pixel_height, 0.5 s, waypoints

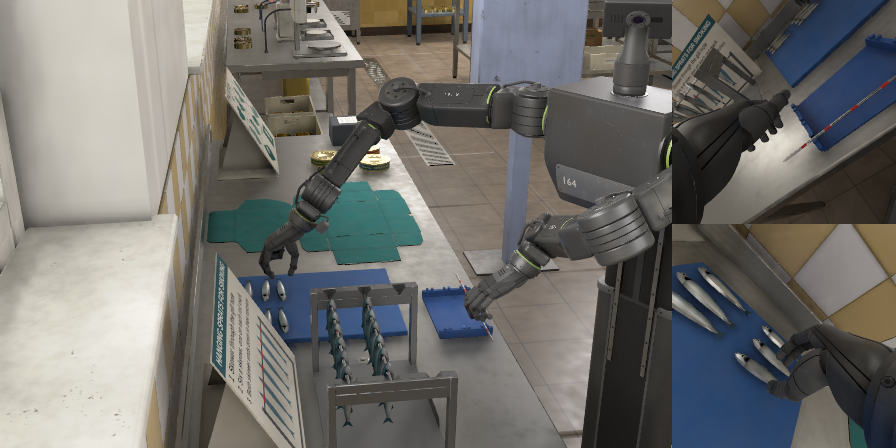R -139 831 1705, 0 100 0, -99 0 -15, 29, tips 13 18 104, 20 60 105, 5 60 105, -8 34 56, -17 33 50. L 297 831 1486, 0 100 0, 99 0 12, 0, tips 54 -80 67, 20 -68 88, 4 -71 93, -11 -66 89, -27 -57 76. Base. Camera 890, -1 39 92, 100 2 0

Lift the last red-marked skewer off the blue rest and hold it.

R281271059500500500501t500500500i500499500m500500500r500500500l499500500 L492317058t499499500i499500500m500500500r500500500l500500500 B500500500
